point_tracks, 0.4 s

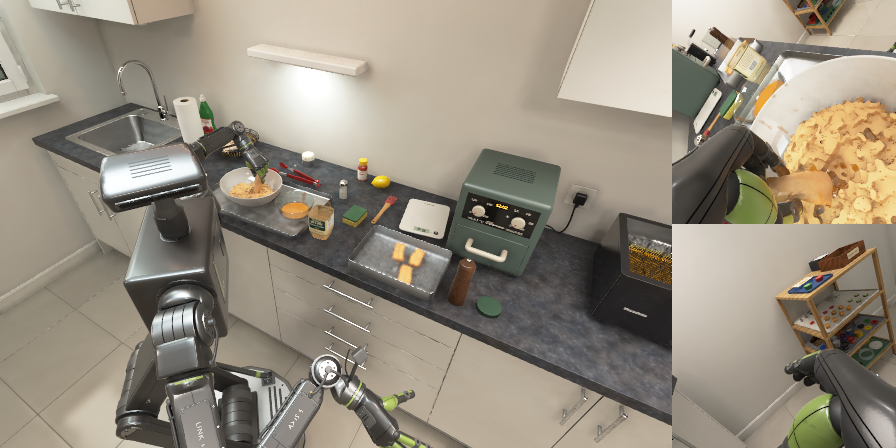R 174 415 759, 89 24 39, 17 62 -76, 96, tips 15 -12 123, 21 106 124, 4 106 126, -13 107 121, -27 101 104. L -327 -190 1557, 11 70 70, -70 -45 56, 13, tips 15 -27 124, 15 -65 125, 7 -45 63, -10 -43 57, -22 -41 51. Base. Camera 911, 1 -77 -63
0: (369.6, 419.9, 0.711)
1: (409.3, 394.1, 0.803)
2: (428.6, 452.0, 0.714)
3: (0.015, -0.012, 0.123)
4: (0.021, 0.106, 0.124)
5: (0.004, 0.106, 0.126)
6: (-0.013, 0.107, 0.121)
7: (-0.027, 0.101, 0.104)
10: (251.2, 155.4, 1.473)
11: (256.6, 177.3, 1.566)
12: (261.1, 180.2, 1.548)
13: (0.015, -0.027, 0.124)
14: (0.015, -0.065, 0.125)
15: (0.007, -0.045, 0.063)
16: (-0.010, -0.043, 0.057)
17: (-0.022, -0.041, 0.051)
base: (0.000, 0.000, 0.000)

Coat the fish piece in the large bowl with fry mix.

0: (369.9, 420.3, 0.711)
1: (409.5, 394.4, 0.803)
2: (428.8, 452.3, 0.714)
3: (0.015, -0.013, 0.123)
5: (0.004, 0.106, 0.125)
6: (-0.013, 0.106, 0.122)
7: (-0.028, 0.104, 0.102)
10: (249.5, 144.9, 1.443)
11: (256.5, 167.7, 1.537)
12: (260.2, 170.0, 1.522)
13: (0.015, -0.031, 0.123)
14: (0.015, -0.062, 0.124)
15: (0.007, -0.044, 0.068)
16: (-0.010, -0.041, 0.061)
17: (-0.021, -0.040, 0.055)
